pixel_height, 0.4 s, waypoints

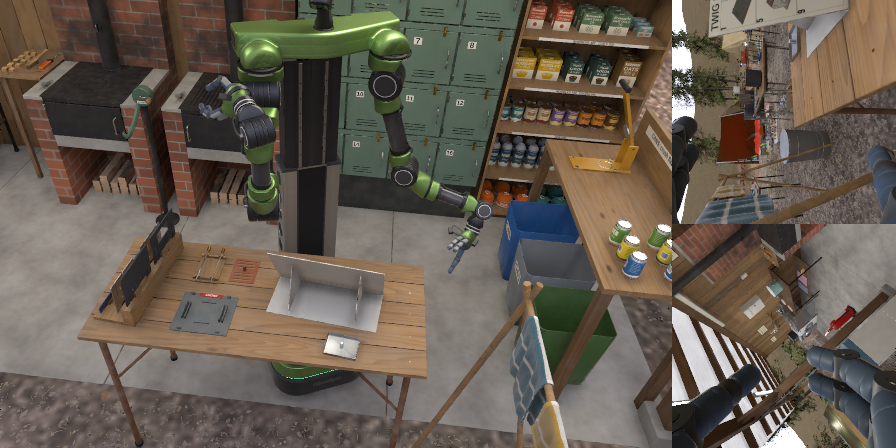R -320 691 1361, -75 26 61, -19 80 -57, 36, tips 0 -27 146, 12 26 146, -12 26 146. L 508 1406 1512, -60 24 -77, 15 97 20, 126, tips 0 75 145, 12 -74 147, -12 -74 147. Base. Camera 1565, 3 64 77, 100 -4 0

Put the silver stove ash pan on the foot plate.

R194127828534469534501t500500500i500500499m500500499 L451258159 B500500500
